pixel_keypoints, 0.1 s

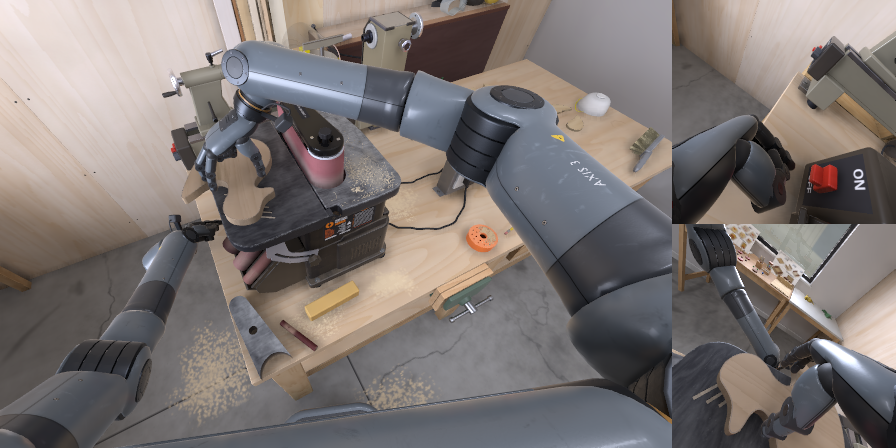R -198 -98 613, -1 59 81, -95 25 -18, 81, tips 17 2 125, 28 98 125, 6 100 125, -13 40 66. L -349 3 913, 68 -24 69, 73 15 -67, 0, tips 23 -44 81, 24 -48 124, 6 -44 75, -13 -40 67. Base. Head -7 54. Camera 1580, 0 -58 -81

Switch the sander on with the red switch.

R385361518428425516377443515t500497499i500497500m500496500r500500500 L349513507391498507388496507t500500500i500501499m500500500r500500500 B500500500 E501500
